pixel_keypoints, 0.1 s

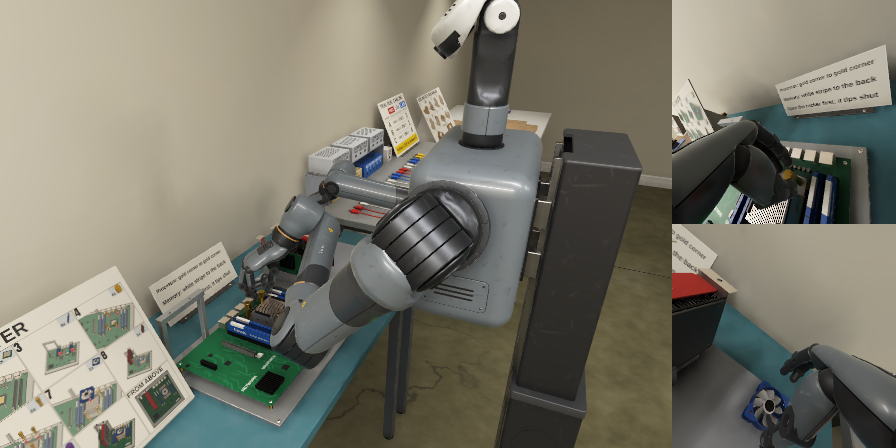R -83 16 1480, 0 91 42, -89 -19 41, 76, tips 17 0 123, 28 93 125, 6 93 125, -13 41 67. L -179 155 1119, 0 90 43, 95 -13 28, 18, tips 16 -30 124, 25 -64 125, 6 -64 125, -13 -40 66. Base. Camera 702, 0 -90 -43

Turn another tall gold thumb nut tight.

R472453500487511499459502502t500500501i500500500m500500500 L421529502430594500419597503t500494500i500505500m500505500r500500499 B500500500
